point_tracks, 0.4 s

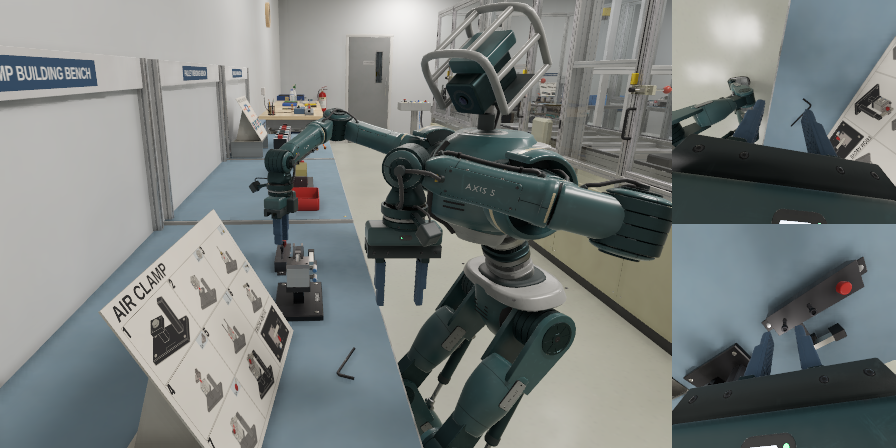R -148 37 1304, 0 96 29, 29 -28 91, 30. L 100 115 763, -2 95 30, -100 0 -5, 50. Base. Camera 517, 0 -95 -30
0: (279.2, 193.7, 1.268)
1: (276.8, 239.7, 1.281)
2: (284.1, 234.1, 1.326)
10: (402.5, 223.2, 0.727)
11: (376.2, 295.7, 0.761)
12: (420.0, 295.3, 0.764)
base: (0.000, 0.000, 0.000)

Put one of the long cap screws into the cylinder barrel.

0: (279.1, 195.6, 1.270)
1: (277.3, 241.2, 1.286)
2: (283.5, 236.1, 1.326)
10: (401.9, 223.0, 0.728)
11: (375.8, 295.5, 0.761)
12: (419.5, 295.1, 0.765)
